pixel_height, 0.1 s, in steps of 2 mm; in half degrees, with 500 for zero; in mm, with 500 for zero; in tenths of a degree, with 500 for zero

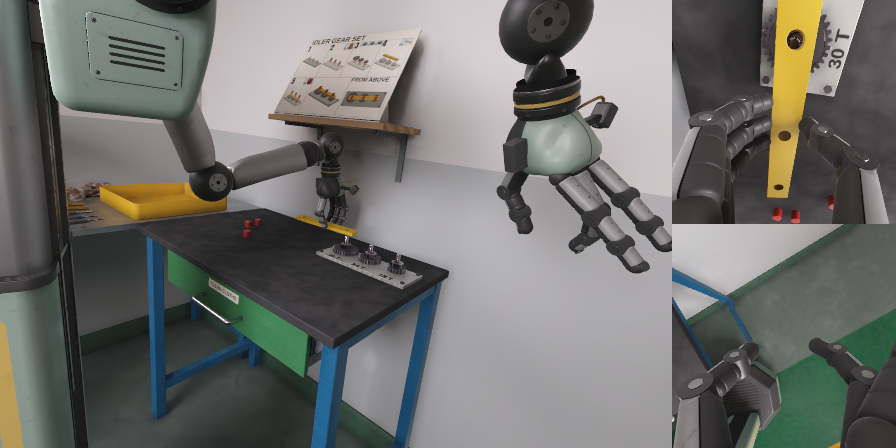R 274 87 409, 38 91 18, 42 1 -91, 50, tips 0 -35 145, 23 102 129, 0 33 147, -23 103 129. L 10 271 1048, 8 99 8, -60 11 -79, 25, tips 0 24 145, 23 -19 146, 0 -19 146, -23 -20 146. Base. Camera 1153, 3 25 97, 99 -11 0

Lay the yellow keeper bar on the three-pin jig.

R549230533500500500501t500500500i500501500m500500500r500500500 L334222441499501500485t500489497i500506498m500507498r500504499 B500500500
